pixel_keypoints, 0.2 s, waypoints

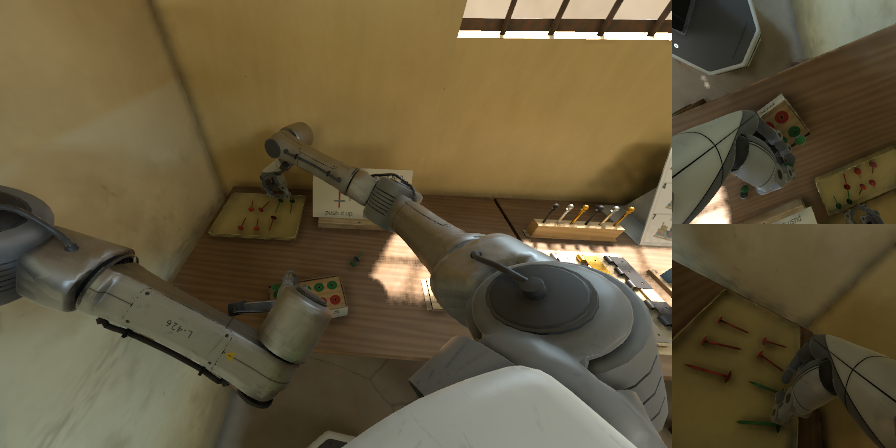R -195 -91 865, 11 76 64, -93 -14 33, 4, tips 17 36 122, 19 66 123, 7 47 80, -11 43 71. L -101 120 564, -19 -50 84, -4 -85 -52, 2, tips 17 -40 134, 26 -58 135, 7 -58 135, -12 -47 60. Base. Head -34 43. Camera 1392, 0 -73 -69

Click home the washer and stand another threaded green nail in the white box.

R433411500447460498439458502t500500500i500500500m500500500r500500500 L456645500453575503455582497t500479491i497511495m499509495r500501500 B500500500
